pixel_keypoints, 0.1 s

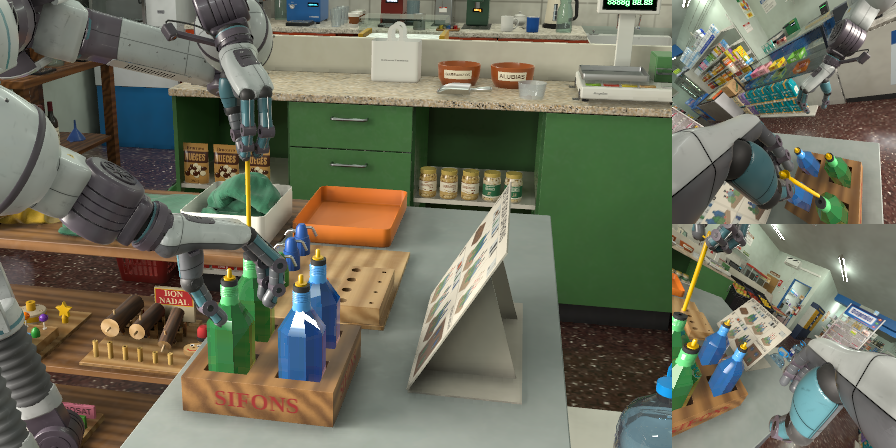R -131 108 1215, 29 86 42, 87 -42 25, 49, tips 22 23 153, 30 93 154, 6 93 154. L -147 -129 1466, 1 95 31, -55 -26 79, 10, tips 21 -40 153, 34 -71 155, 10 -70 155. Camera 743, 1 -95 -32

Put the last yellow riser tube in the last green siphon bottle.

R375503500381631500428597501t500500500i500500500m500500500 L409279506410384503416387509t500495498i499503499m500503499
